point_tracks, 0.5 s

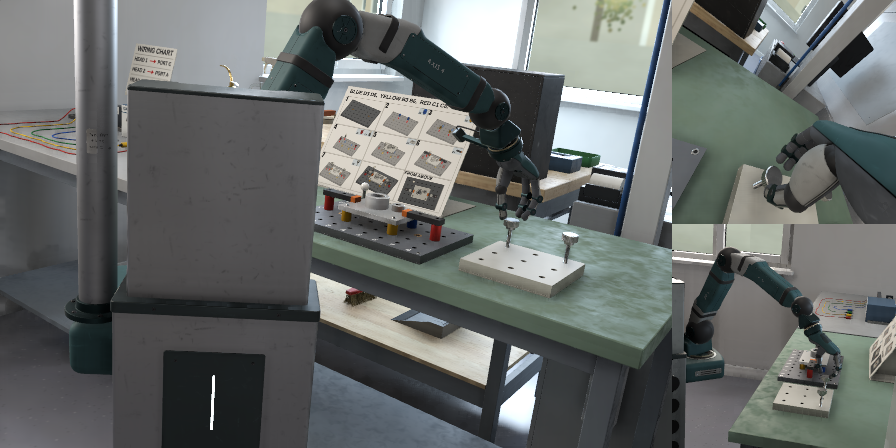R 355 -23 1364, -9 96 27, 88 -5 47, 31, tips 15 24 124, 21 70 125, 4 70 125. Base. Camera 1272, 9 -96 -28
0: (521.5, 152.7, 1.331)
1: (502.0, 212.1, 1.352)
2: (521.4, 211.0, 1.376)
3: (0.015, 0.024, 0.124)
4: (0.021, 0.070, 0.125)
5: (0.004, 0.070, 0.125)
base: (0.000, 0.000, 0.000)

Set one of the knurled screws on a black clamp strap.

0: (520.3, 159.8, 1.335)
1: (504.8, 218.6, 1.361)
2: (516.1, 217.9, 1.375)
3: (0.015, 0.025, 0.124)
4: (0.021, 0.065, 0.125)
5: (0.004, 0.065, 0.125)
